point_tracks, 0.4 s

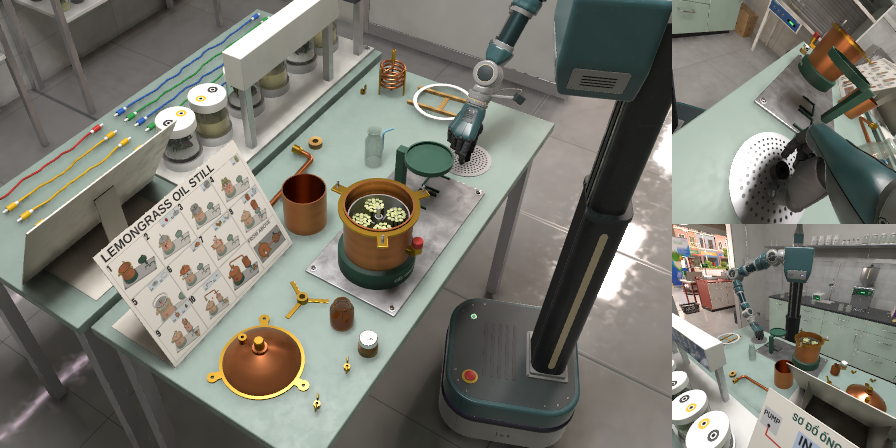R 359 -190 1868, 2 69 73, -56 61 -56, 25, tips 15 19 124, 15 75 125, 6 43 74, -10 40 66, -21 39 60. Base. Camera 1250, -1 -69 -73
0: (471.1, 118.9, 1.781)
1: (469.2, 149.2, 1.881)
2: (461.9, 158.3, 1.855)
3: (0.015, 0.019, 0.124)
4: (0.015, 0.075, 0.125)
5: (0.006, 0.043, 0.074)
6: (-0.010, 0.040, 0.066)
7: (-0.021, 0.039, 0.060)
base: (0.000, 0.000, 0.000)

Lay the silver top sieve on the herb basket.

0: (471.2, 118.8, 1.781)
1: (468.6, 149.9, 1.879)
2: (462.5, 157.4, 1.858)
3: (0.015, 0.024, 0.124)
4: (0.015, 0.070, 0.125)
